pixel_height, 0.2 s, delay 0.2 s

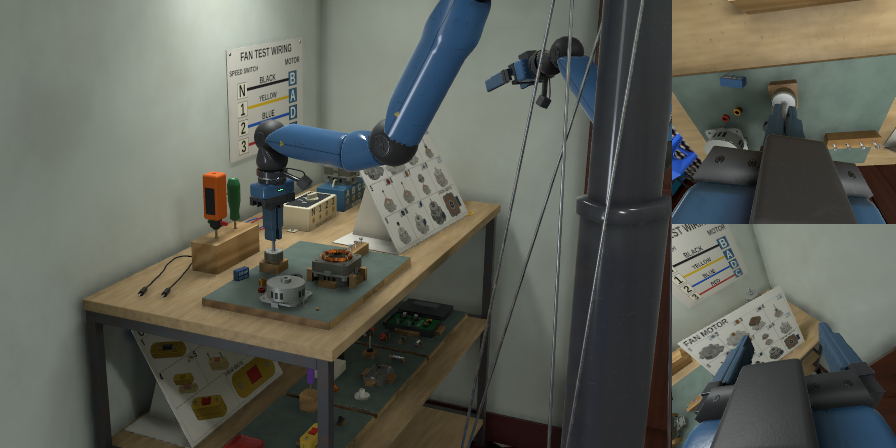R 423 309 2238, -43 42 80, 88 0 47, 94. L -141 609 1951, 0 100 0, 67 0 74, 8. Base. Camera 713, 0 29 96, 100 0 0

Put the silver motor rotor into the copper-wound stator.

R506083403 L272228115500500500492 B500500500
